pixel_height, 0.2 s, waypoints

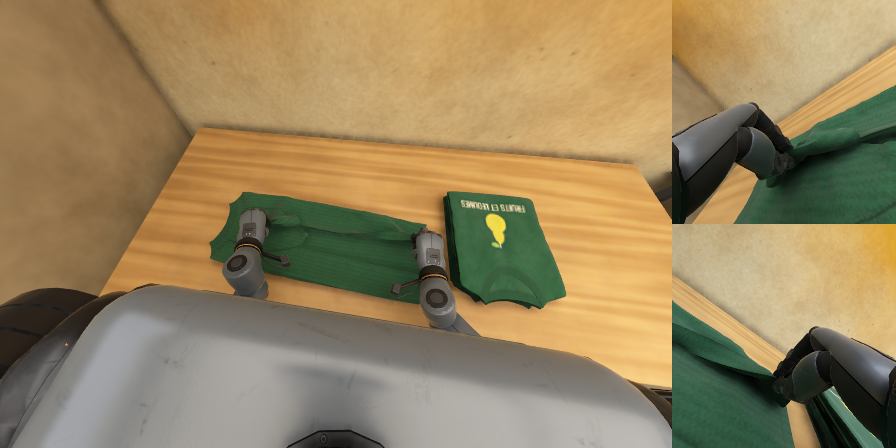R 239 614 276, 8 79 61, 12 -61 78, 0, tips 16 34 124, 24 49 124, 6 50 126, -13 47 121. L -218 606 330, -7 85 52, 12 52 -84, 0, tips 15 -35 124, 24 -50 125, 6 -51 126, -13 -48 121. Base. Head 9 62. Camera 671, 0 88 47, 100 0 0

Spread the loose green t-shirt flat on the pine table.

R414238051501500499501t507541478i498476487m500485491r500500500 L264223060501499500500t509459478i498524487m500516491r500500500 B500500500
